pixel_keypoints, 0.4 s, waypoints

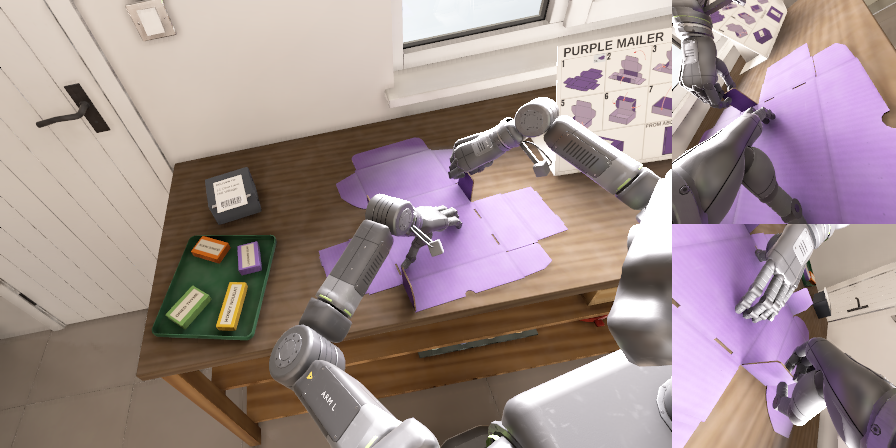R 314 -122 997, 3 27 96, -97 26 -4, 1, tips 18 33 107, 19 55 109, 6 43 72, -10 40 66, -21 39 60. L 221 55 938, 15 62 77, -78 55 -30, 96, tips 15 37 105, 21 -130 107, 4 -131 108, -13 -131 104, -30 -124 85. Base. Camera 770, -14 -64 -75

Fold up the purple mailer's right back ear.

R641394505629424504624426504t500504499i500497498m500500502r500500500l500500500 L596489510575561507610519508t498494505i500500500m502512506r500500500l500499499 B500500500
